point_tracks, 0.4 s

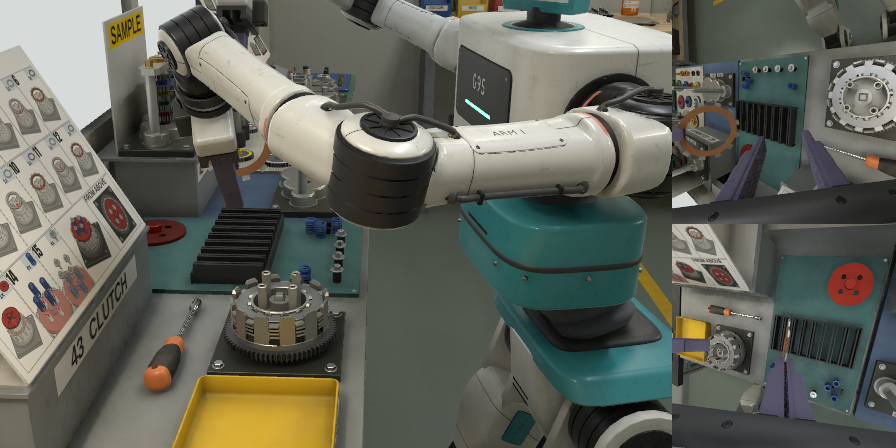R -156 -193 1259, -1 100 4, 4 -4 100, 2. L -142 -58 1076, 5 54 84, 17 82 -54, 54. Base. Camera 549, 0 -93 -37
0: (237.6, 25.3, 1.254)
1: (235.7, 100.8, 1.248)
2: (238.0, 102.4, 1.270)
10: (214.8, 123.0, 0.975)
11: (232.9, 202.4, 1.056)
12: (227.6, 159.1, 1.096)
base: (0.000, 0.000, 0.000)

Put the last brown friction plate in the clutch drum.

0: (235.5, 50.4, 1.214)
1: (229.7, 121.2, 1.174)
2: (231.9, 126.3, 1.194)
10: (201.8, 117.1, 0.976)
11: (222.6, 186.4, 1.071)
12: (213.6, 140.0, 1.100)
